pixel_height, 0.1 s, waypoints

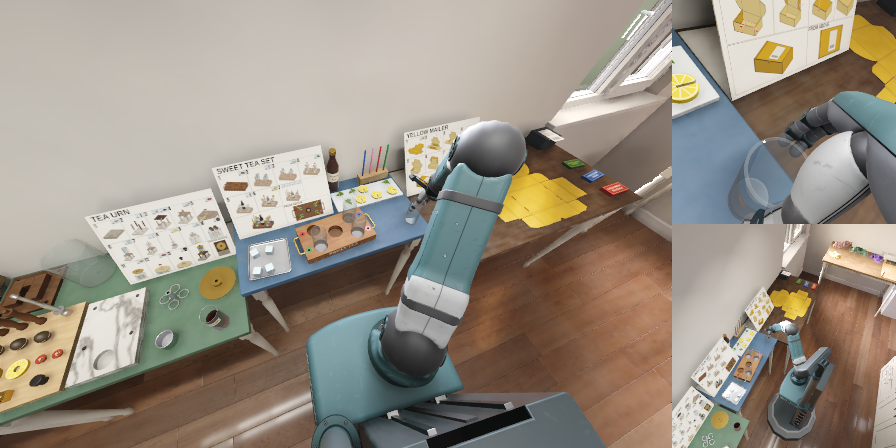R 338 688 624, -30 95 7, 72 18 67, 70, tips 15 4 124, 21 90 126, 4 89 125. Base. Head -13 53. Camera 798, 0 80 61, 100 0 0

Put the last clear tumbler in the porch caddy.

R417204110500500500489t500506500i500495500m500493500 E500499
